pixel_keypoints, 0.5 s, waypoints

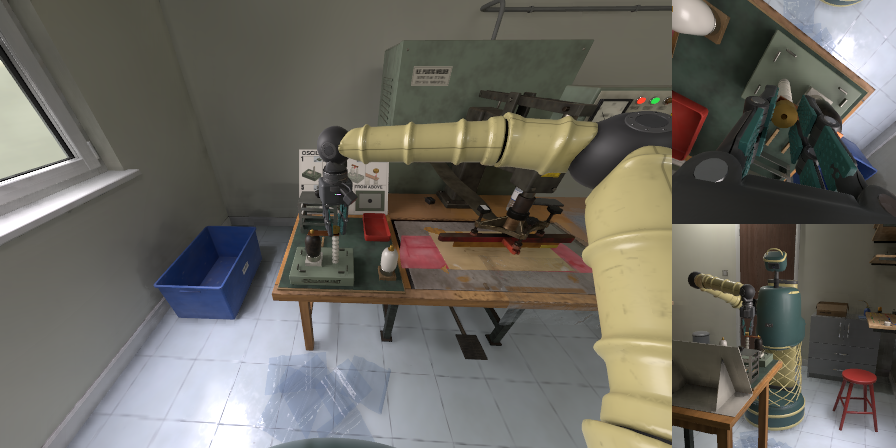R -2 6 659, 0 82 57, -97 14 -20, 24. Head 3 34. Camera 570, 0 -82 -57

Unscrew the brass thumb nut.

R498446500508500501489503498
